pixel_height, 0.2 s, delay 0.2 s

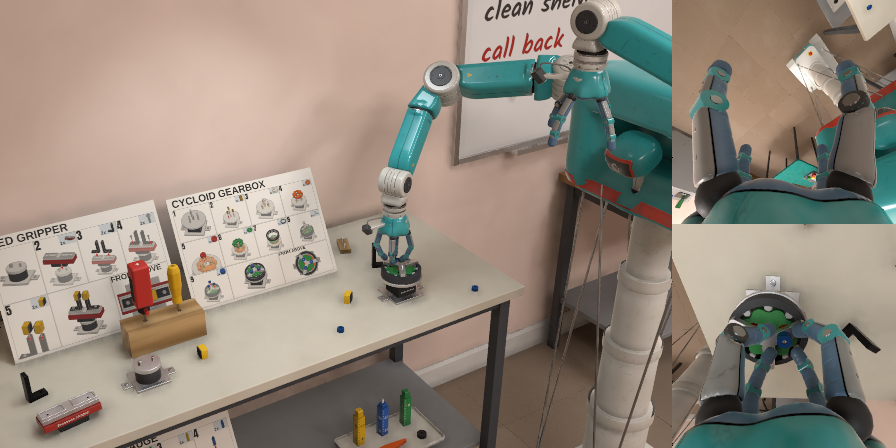R 139 1045 1859, 0 100 0, 19 0 98, 29, tips 0 -21 123, 21 0 123, 0 21 123, -21 0 123. L 453 544 1433, 0 100 0, -53 0 85, 126, tips 0 73 123, 73 0 123, 0 -73 123, -73 0 123. Base. Camera 1151, -1 45 89, 100 1 0

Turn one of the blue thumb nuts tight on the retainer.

R393256106499399500501t500500500i500500500m500500500r500500500 L580132607
